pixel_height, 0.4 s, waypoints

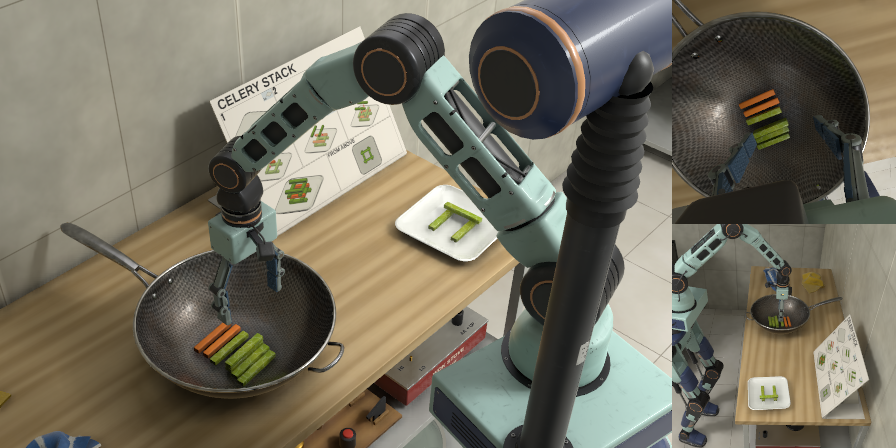R -147 1096 1124, 1 100 0, 70 0 71, 100. Base. Camera 1204, 0 64 77, 100 0 0

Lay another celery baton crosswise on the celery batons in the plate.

R230326065499487500500 B500500500
